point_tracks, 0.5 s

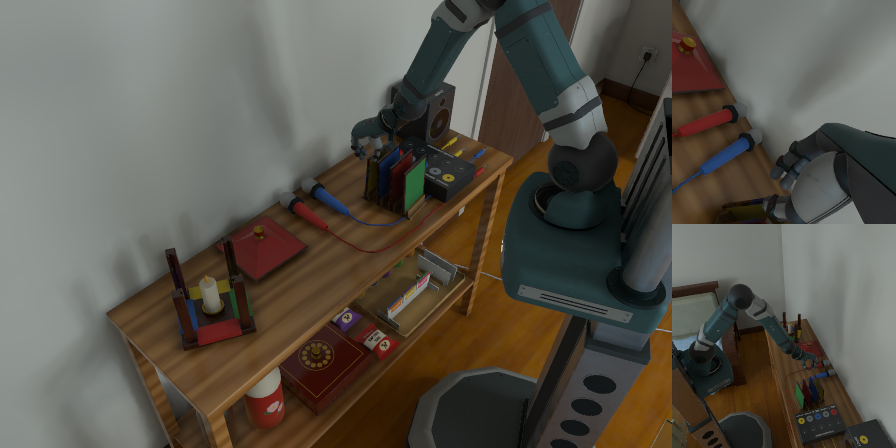R 84 -178 1459, 11 59 80, -85 -37 39, 17, tips 15 31 124, 24 63 126, 6 62 125. Camera 1052, -1 -73 -68
0: (364.4, 120.2, 1.363)
1: (373.7, 156.7, 1.452)
2: (361.4, 152.1, 1.466)
3: (0.015, 0.031, 0.124)
4: (0.024, 0.063, 0.126)
5: (0.006, 0.062, 0.125)

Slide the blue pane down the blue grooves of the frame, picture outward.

0: (386.2, 111.5, 1.408)
1: (394.4, 146.1, 1.499)
2: (383.0, 140.6, 1.515)
3: (0.015, 0.030, 0.124)
4: (0.024, 0.063, 0.125)
5: (0.006, 0.063, 0.125)
